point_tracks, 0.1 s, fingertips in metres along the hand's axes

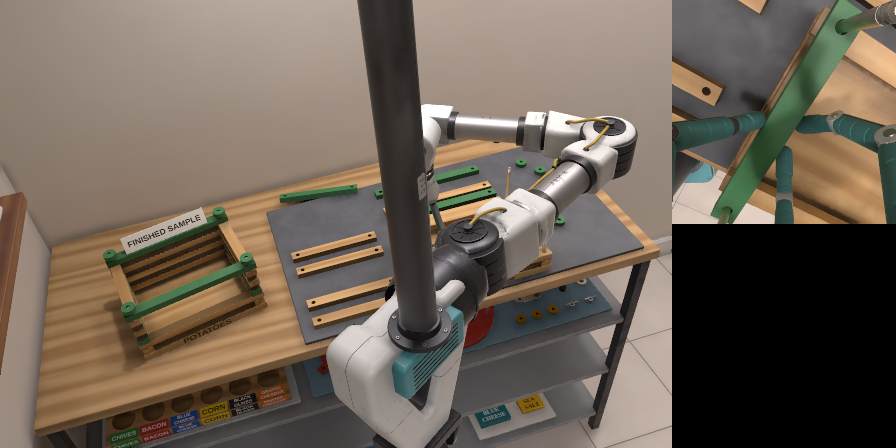R 201 49 1500, 11 75 65, 96 -25 13, 27, tips 0 -24 199, 14 9 199, -16 10 199. Base. Camera 1144, -11 -74 -66
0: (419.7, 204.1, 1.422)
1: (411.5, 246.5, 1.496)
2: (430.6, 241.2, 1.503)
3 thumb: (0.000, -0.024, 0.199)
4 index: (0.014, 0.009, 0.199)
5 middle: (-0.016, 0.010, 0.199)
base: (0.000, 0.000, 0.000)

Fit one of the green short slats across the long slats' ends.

0: (419.9, 209.5, 1.432)
1: (414.7, 250.6, 1.507)
2: (427.6, 246.9, 1.511)
3 thumb: (0.000, -0.021, 0.199)
4 index: (0.013, 0.007, 0.198)
5 middle: (-0.015, 0.008, 0.199)
